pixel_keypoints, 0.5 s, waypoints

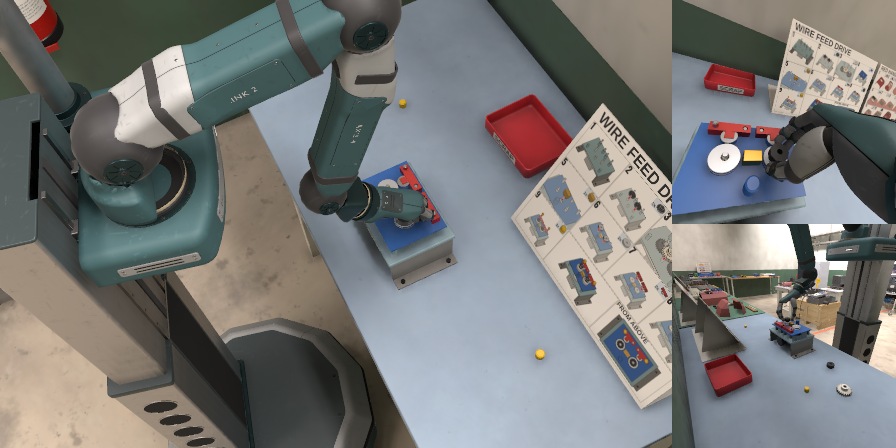R 123 -20 1342, 15 21 97, 99 4 -16, 29, tips 15 24 125, 24 68 126, 6 68 126. Base. Camera 2138, -12 -50 -86

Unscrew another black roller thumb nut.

R562457499559480498574482501t504538484i497479493m499479491 B500500500
